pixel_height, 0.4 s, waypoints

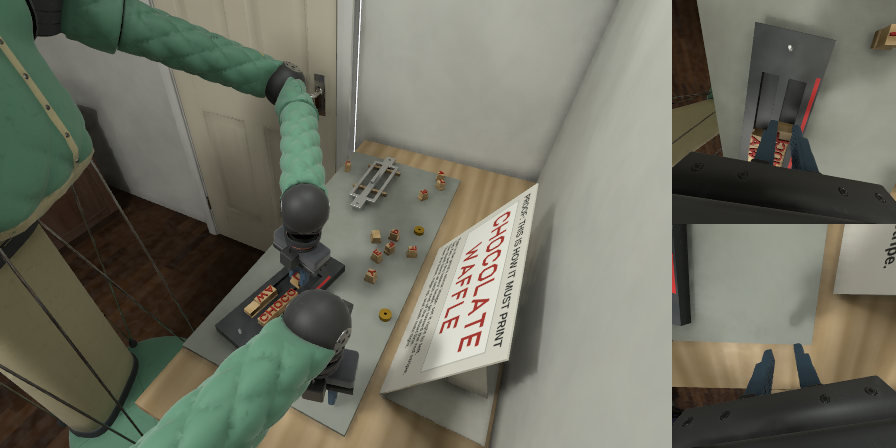R -22 626 269, 0 100 0, 98 0 -21, 28. L -76 627 521, -12 99 9, 77 15 -61, 19. Base. Camera 709, 0 67 74, 100 -1 0

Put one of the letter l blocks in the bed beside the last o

R320392083 L298277074500500500494 B500500500
